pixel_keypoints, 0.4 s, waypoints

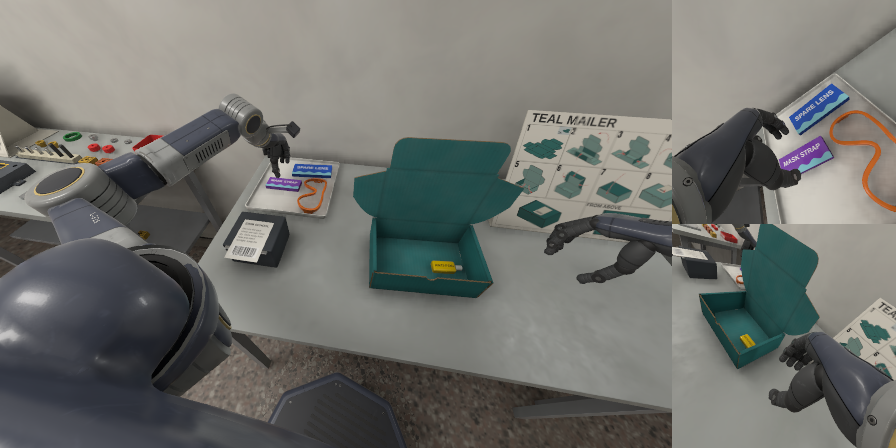R 420 69 427, -27 65 71, -42 -74 52, 46, tips 15 16 124, 21 77 125, 4 77 125, -12 77 122, -28 80 109. L -169 -179 732, 0 65 76, -14 75 -64, 58, tips 15 -10 124, 24 -83 125, 7 -83 126, -10 -40 66, -21 -39 59. Base. Head 27 49. Camera 521, 0 -65 -76

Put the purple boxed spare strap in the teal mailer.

R811489499750581496713532503t500500500i500500500m500500500l500499500 L442387563t500500500i500499500r500501500l500500500 B500500500 E499500
